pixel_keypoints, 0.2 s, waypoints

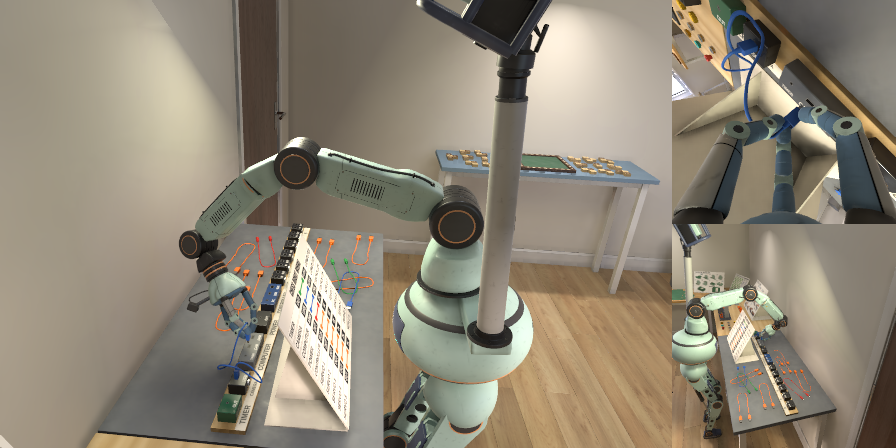R -216 259 1235, 53 84 -14, 18 5 98, 10, tips 0 -8 146, 23 14 148, -4 2 146. Base. Camera 843, 4 -91 -41

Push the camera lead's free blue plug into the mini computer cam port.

R392596503412660508415658499t500505498i490493495m508497496 B500500500
